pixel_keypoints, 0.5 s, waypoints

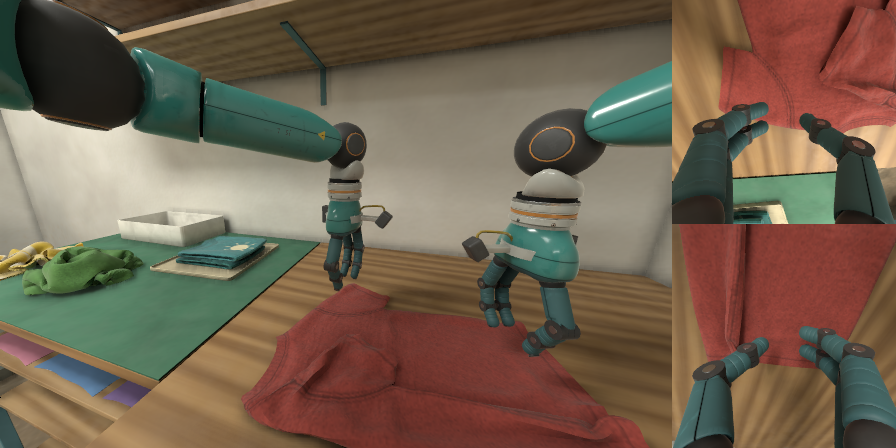R 243 142 303, 1 97 25, -4 -25 97, 34, tips 0 -26 145, 12 25 147, -12 25 147. L 15 98 428, 0 97 25, -44 22 -87, 34, tips 0 26 146, 12 -25 147, -12 -25 146. Base. Head 18 14. Camera 286, 0 -97 -25

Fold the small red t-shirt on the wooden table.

R725523552722666538689625545t500500500i500500500m500500500 L504483512495583511512565508t500500500i500499501m500500501 B500500500
